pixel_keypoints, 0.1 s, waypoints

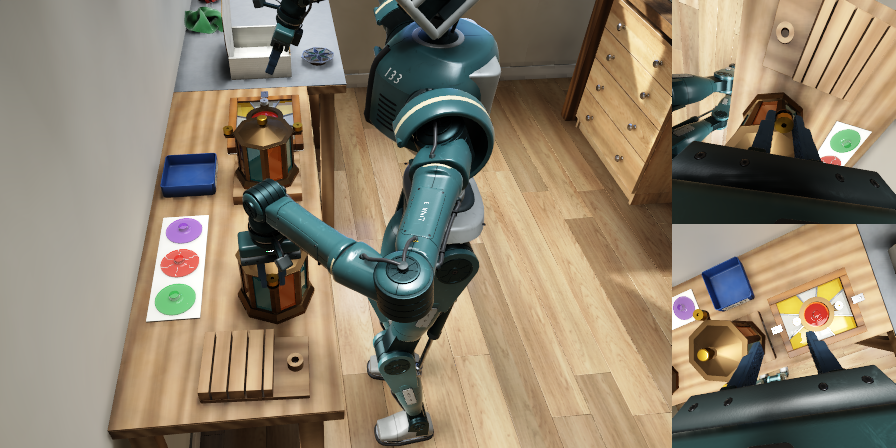R -168 -425 1563, -39 65 65, 5 -69 72, 60. L -125 109 1170, -1 72 70, -98 12 -14, 24. Base. Camera 1033, 0 -73 -69

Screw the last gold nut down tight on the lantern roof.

R451199499434270499438247499 L432516500427582501445578500 B500500500
